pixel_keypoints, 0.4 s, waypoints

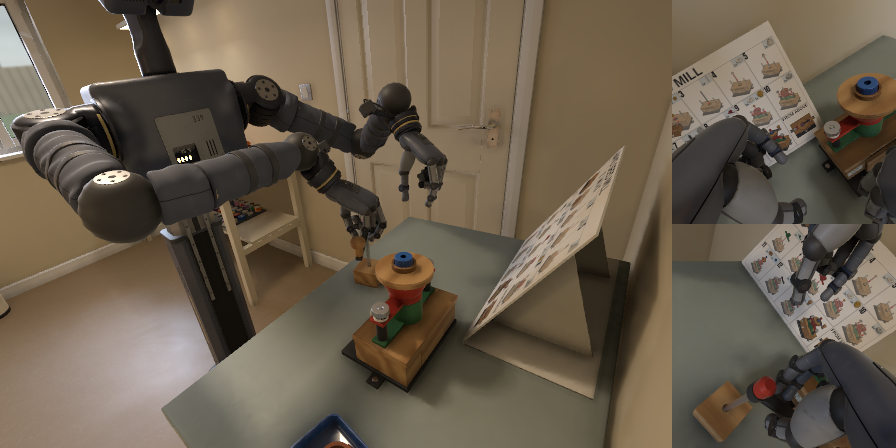R 61 20 708, 13 86 50, 97 0 -24, 20, tips 15 28 125, 23 63 126, 6 64 126, -10 40 66, -21 39 60. L 169 -54 678, -7 96 28, -65 -26 72, 26, tips 15 -19 124, 15 -75 125, 6 -44 74, -10 -40 66, -22 -39 59. Camera 483, -13 -89 -43

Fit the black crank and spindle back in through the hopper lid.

R522442505521516501531516507t500510499i500494499m500490499r500500500l501500500 L588372499570457503590463496t500500500i500500500m500500500r500500500l500500500
